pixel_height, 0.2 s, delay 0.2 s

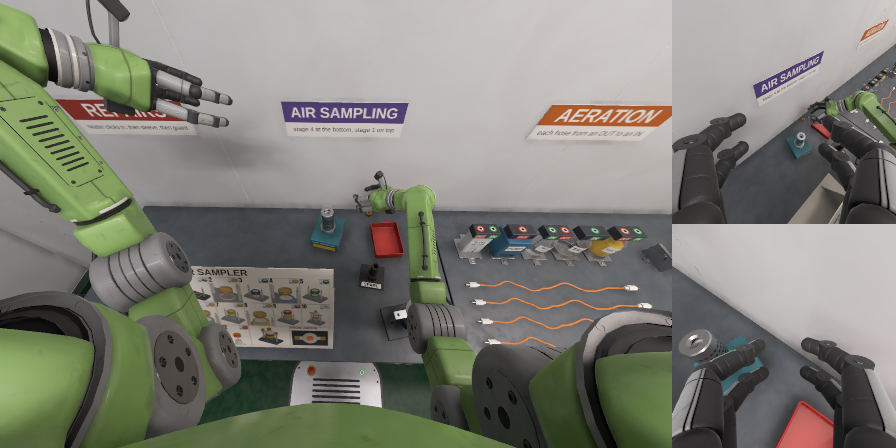R 100 609 544, -48 63 61, 79 0 62, 39, tips 18 -27 146, 18 27 147, -18 27 147, -18 -26 147. L -235 205 418, 56 57 60, 73 0 -68, 85, tips 18 50 147, 18 -50 147, -18 -50 147, -18 50 147. Base. Camera 800, 0 82 57, 100 0 0

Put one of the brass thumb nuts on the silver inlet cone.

R369199117505554501499t500500500i500500500 L206099595500500500501t500500500i500500500m500500500r500501500 B500500500
